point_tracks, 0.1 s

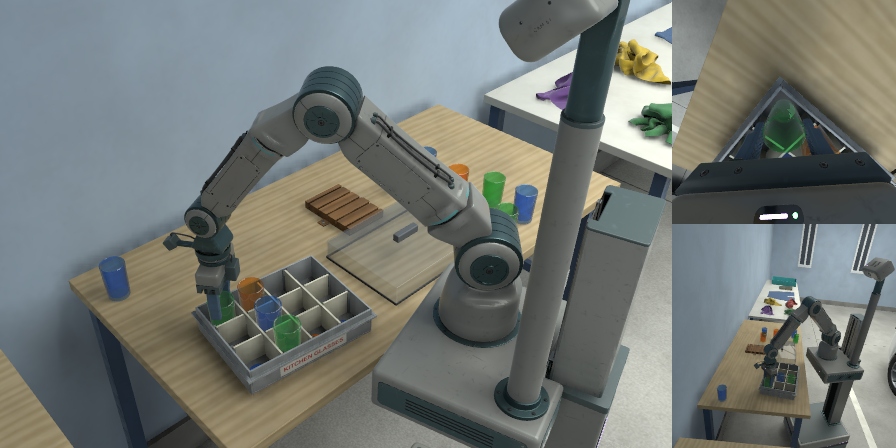R -236 163 1463, 1 81 59, 16 -58 80, 55. Base. Camera 1076, -1 -81 -59
0: (213.5, 256.7, 1.392)
1: (214.6, 314.9, 1.434)
2: (224.9, 290.3, 1.493)
base: (0.000, 0.000, 0.000)

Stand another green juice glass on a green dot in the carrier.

0: (213.4, 256.8, 1.393)
1: (213.5, 317.4, 1.428)
2: (225.8, 288.2, 1.499)
